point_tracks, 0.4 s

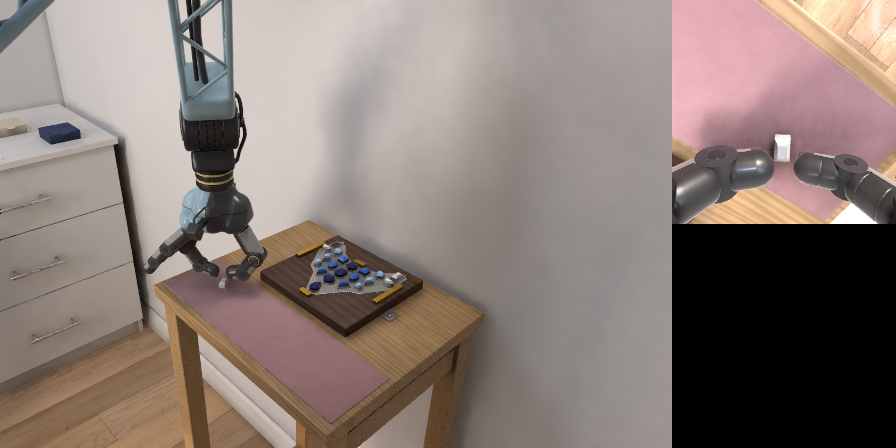R -200 90 962, -3 88 48, -97 -14 19, 13, tips 0 -19 158, 30 124 157, 0 17 160, -30 122 159. Camera 1449, 3 -88 -48
0: (216.9, 213.7, 0.904)
1: (230.7, 275.0, 0.959)
2: (213.5, 272.1, 0.965)
3: (0.000, -0.019, 0.158)
4: (0.030, 0.124, 0.157)
5: (0.000, 0.017, 0.160)
6: (-0.030, 0.122, 0.159)

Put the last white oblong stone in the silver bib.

0: (217.6, 216.7, 0.909)
1: (231.2, 277.6, 0.964)
2: (214.1, 274.7, 0.970)
6: (-0.030, 0.125, 0.156)
